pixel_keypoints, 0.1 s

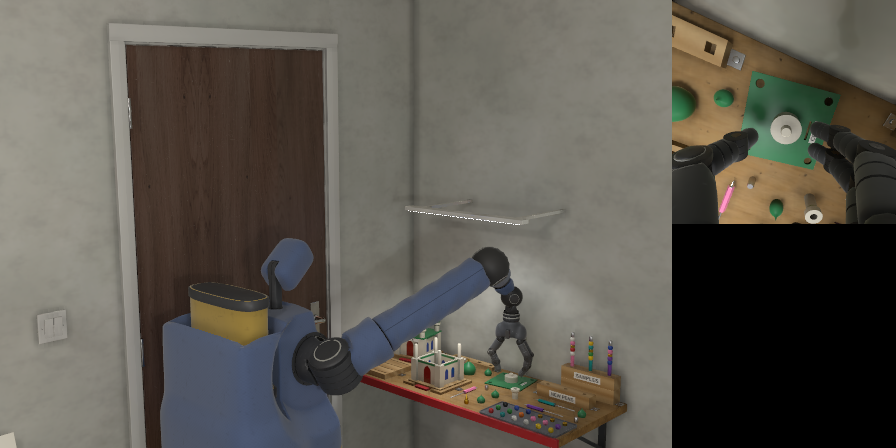R 627 518 3024, 1 99 15, 89 6 -46, 66, tips 0 -45 177, 15 43 178, -15 44 178. Base. Camera 1049, -1 -99 -16

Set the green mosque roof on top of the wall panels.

R673668501661715500682718502t500505500i500495500m500495500 B500500500
